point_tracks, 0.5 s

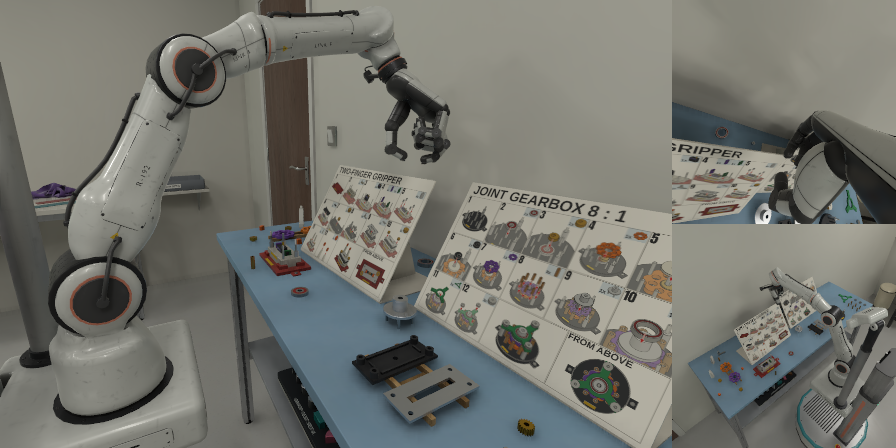R 176 -139 820, -13 99 8, 99 13 7, 15, tips 24 41 155, 24 93 156, 9 61 105, -14 57 94, -30 55 85. Base. Camera 387, -1 -96 -26
0: (420.3, 108.8, 0.810)
1: (404.8, 161.1, 0.818)
2: (419.6, 163.2, 0.821)
3: (0.024, 0.041, 0.155)
4: (0.024, 0.093, 0.156)
5: (0.009, 0.061, 0.105)
6: (-0.014, 0.057, 0.094)
7: (-0.030, 0.055, 0.085)
base: (0.000, 0.000, 0.000)

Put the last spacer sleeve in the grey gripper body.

0: (474.8, 111.7, 0.763)
1: (462.3, 166.5, 0.755)
2: (474.9, 169.1, 0.769)
6: (-0.014, 0.057, 0.093)
